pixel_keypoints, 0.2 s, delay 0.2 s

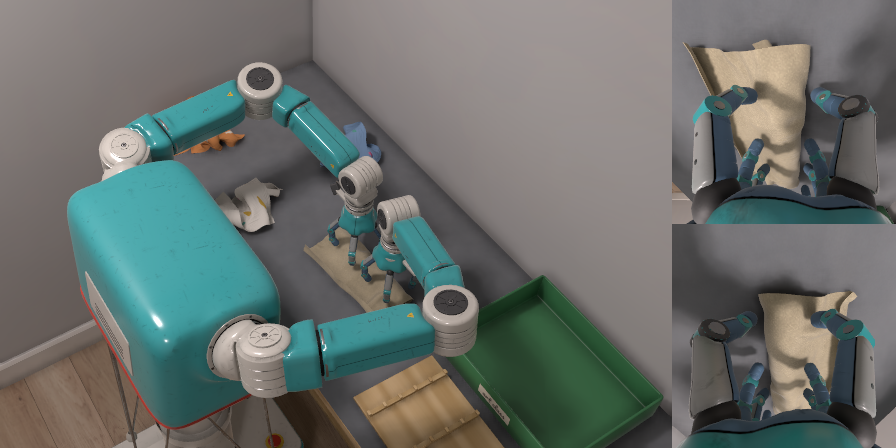R 115 122 1809, -3 65 76, -98 -16 10, 78, tips 0 -46 123, 45 0 123, 0 46 123, -45 0 123. L 45 46 1871, -2 66 75, 20 -73 65, 78, tips 0 46 124, 45 0 123, 0 -45 123, -45 0 123. Base. Camera 1484, 2 -65 -76

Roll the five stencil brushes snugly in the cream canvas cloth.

R557536506t500500500i500500500m500500500r500500500 L522481506523510507515562505t500500500i500500500m500500500r500500500 B500500500
